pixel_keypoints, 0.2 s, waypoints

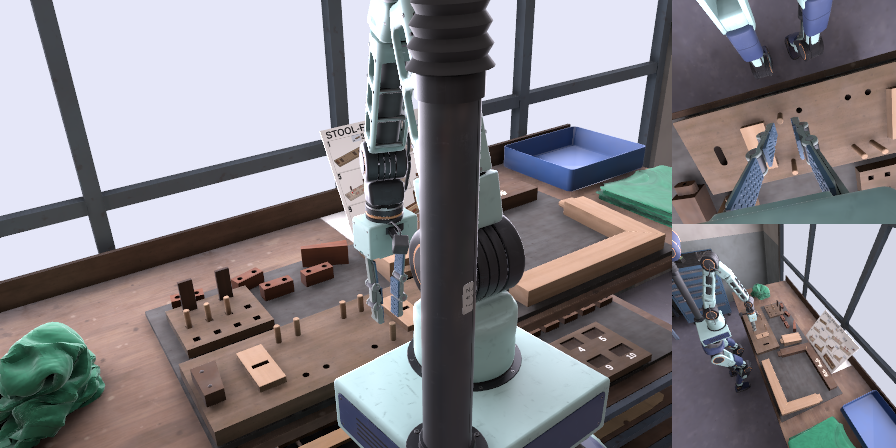R 92 150 1115, 6 90 42, -87 25 -42, 28. Base. Camera 731, -7 -90 -43

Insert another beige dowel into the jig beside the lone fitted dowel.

R525526513540608512518621512 B500500500
